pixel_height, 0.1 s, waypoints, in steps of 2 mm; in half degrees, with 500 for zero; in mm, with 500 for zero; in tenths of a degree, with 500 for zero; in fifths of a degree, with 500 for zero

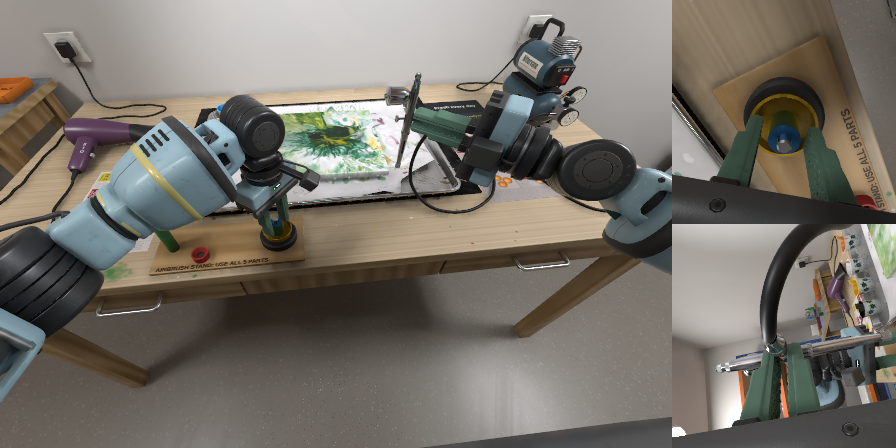R 125 214 381, -85 -2 52, -2 100 0, 8. L -119 425 370, 0 100 0, -53 0 -84, 35. Base. Head -6 49. Camera 1240, 0 76 65, 100 0 0

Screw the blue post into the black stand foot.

R421120513499500500492 L275222407500459500465 E500500
